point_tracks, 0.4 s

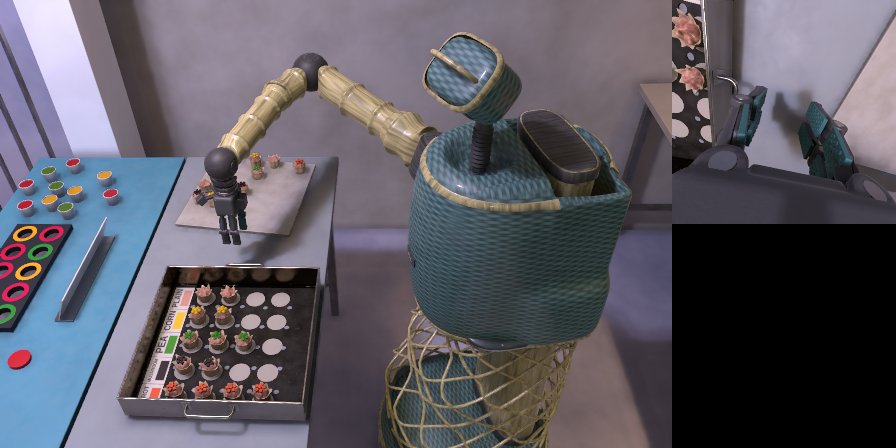R -286 21 1755, 5 76 64, 15 -64 75, 54. Base. Camera 1261, -5 -76 -65
0: (227.0, 196.9, 1.678)
1: (230.0, 239.2, 1.728)
2: (237.2, 222.2, 1.783)
base: (0.000, 0.000, 0.000)

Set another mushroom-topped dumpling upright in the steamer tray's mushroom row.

0: (223.9, 175.0, 1.755)
1: (226.4, 216.0, 1.805)
2: (234.0, 200.4, 1.860)
